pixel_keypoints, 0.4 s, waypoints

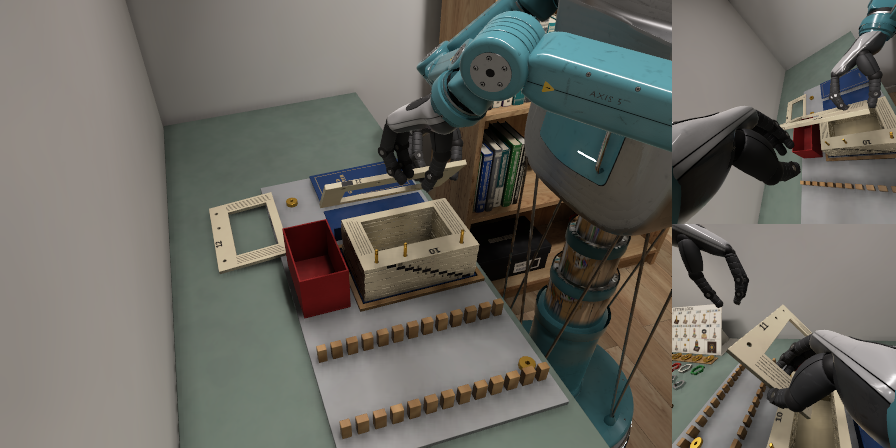R 175 -84 887, 16 98 -16, -98 14 -12, 29, tips 14 26 124, 24 70 126, 6 70 125. L 107 -63 708, 6 77 64, 75 39 -54, 20, tips 15 -29 124, 24 -64 126, 7 -64 125. Base. Camera 748, -5 -77 -64

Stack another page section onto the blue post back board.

R612314478621416543604420543t500518495i500491498m500492498 L624363459632487472597482455t500500500i500499500m500499500
